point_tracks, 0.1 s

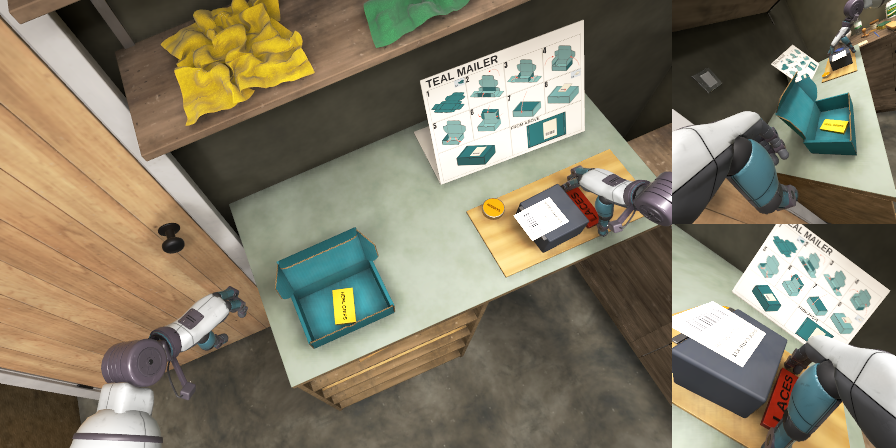R 620 -42 1221, 14 42 90, -40 -81 44, 119, tips 21 -13 152, 30 129 154, 5 129 154. L -233 220 1078, 21 30 93, -47 86 -18, 45, tips 21 -25 153, 30 -91 154, 6 -91 154. Base. Camera 1200, -15 -42 -90
0: (601.0, 182.3, 1.113)
1: (602.0, 228.7, 1.191)
2: (567.5, 184.3, 1.251)
3: (0.021, -0.013, 0.152)
4: (0.030, 0.129, 0.154)
5: (0.005, 0.129, 0.154)
10: (204.0, 316.2, 0.966)
11: (221.3, 336.7, 1.072)
12: (236.4, 309.9, 1.084)
13: (0.021, -0.025, 0.153)
14: (0.030, -0.091, 0.154)
15: (0.006, -0.091, 0.154)
base: (0.000, 0.000, 0.000)

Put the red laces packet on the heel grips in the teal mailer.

0: (600.2, 184.5, 1.120)
1: (601.2, 230.3, 1.198)
2: (566.9, 186.1, 1.258)
4: (0.030, 0.128, 0.154)
5: (0.006, 0.129, 0.154)
10: (203.7, 316.4, 0.966)
11: (221.1, 336.8, 1.072)
12: (236.3, 310.0, 1.084)
13: (0.022, -0.025, 0.153)
14: (0.030, -0.090, 0.154)
15: (0.006, -0.090, 0.154)
